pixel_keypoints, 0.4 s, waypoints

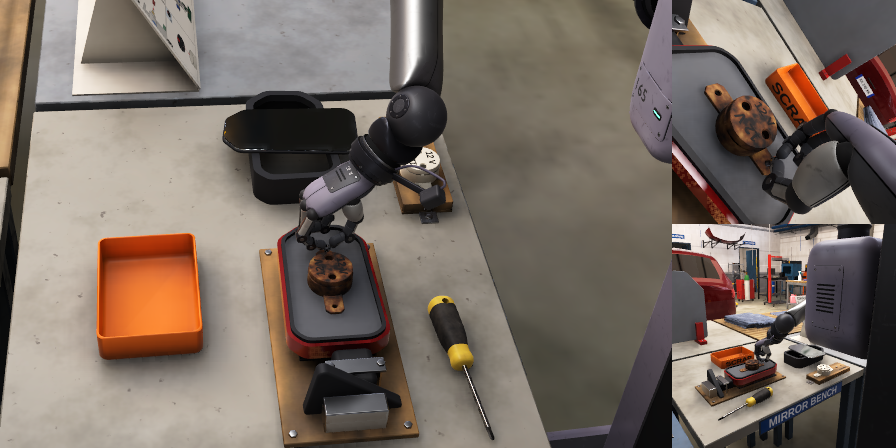R -14 28 1323, -11 75 65, -95 12 -30, 0, tips 15 29 90, 16 46 92, 6 37 59, -8 34 53. Base. Camera 969, 6 -74 -67

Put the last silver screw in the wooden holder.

R500388484498504485479508484t500503499i501497499m500500497r500501497
